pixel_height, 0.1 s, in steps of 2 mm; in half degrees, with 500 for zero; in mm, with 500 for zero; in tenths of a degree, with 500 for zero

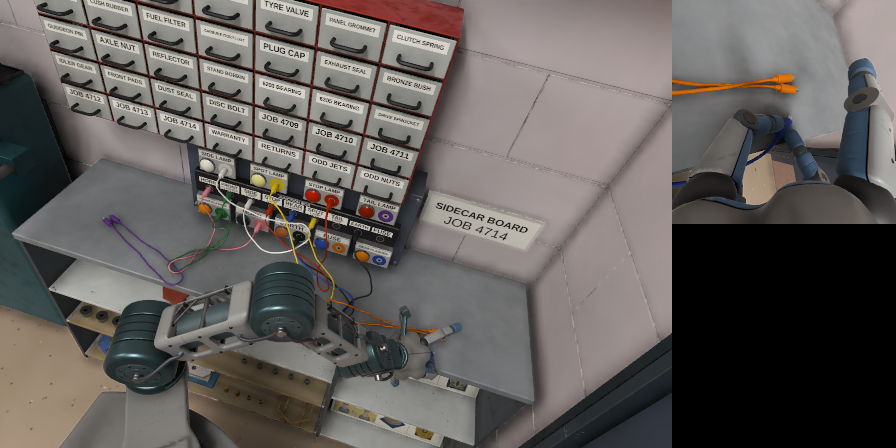R 357 928 511, 66 64 39, 50 0 -86, 8, tips 0 -13 157, 108 0 151, 0 14 157, -107 0 151. Base. Camera 1644, 10 70 71, 99 -14 0

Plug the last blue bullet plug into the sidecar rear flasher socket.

R424356356512500481492t500502499i502500498m500497499r497500498 B500500500
